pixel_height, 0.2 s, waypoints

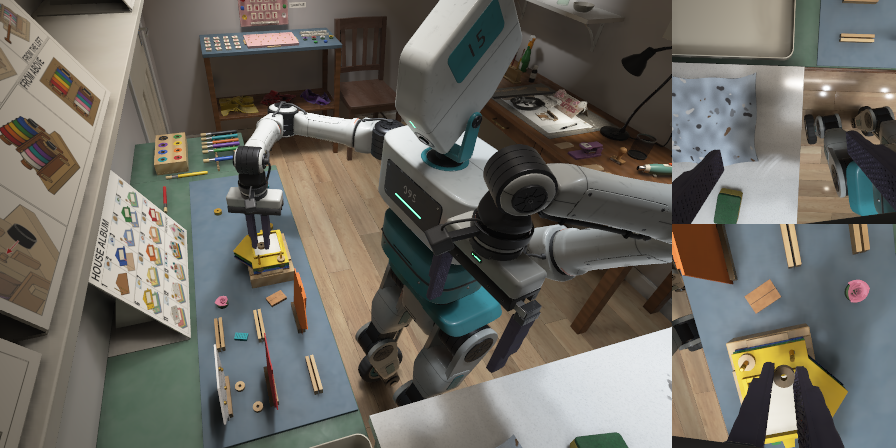R -179 764 800, 0 100 1, -100 0 6, 21. L 203 509 367, 0 100 0, -45 0 89, 128. Base. Camera 912, 2 65 76, 100 -3 0

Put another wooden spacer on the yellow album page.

R257246140500491500479 L463323403 B500500500
